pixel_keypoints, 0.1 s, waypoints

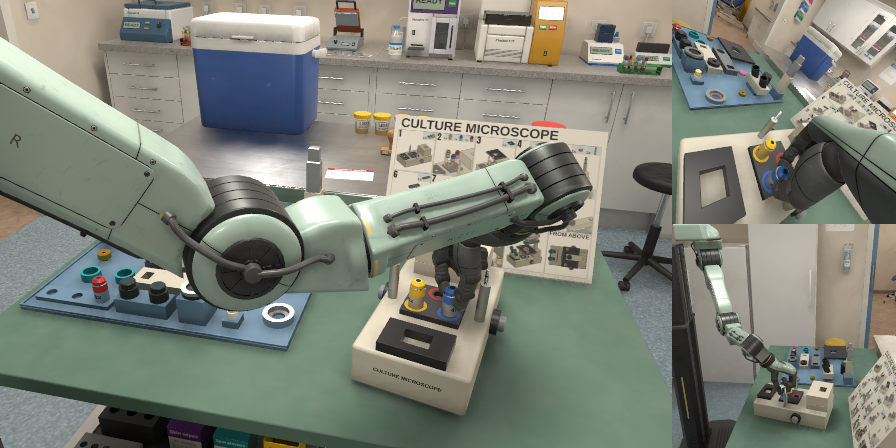R 174 102 787, -2 88 47, -28 -46 84, 7, tips 17 38 149, 23 76 150, 8 53 84, -13 51 74. Camera 561, 3 -89 -45

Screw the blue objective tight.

R626493501620609497610590503t504495499i499504499m500500499r500500499
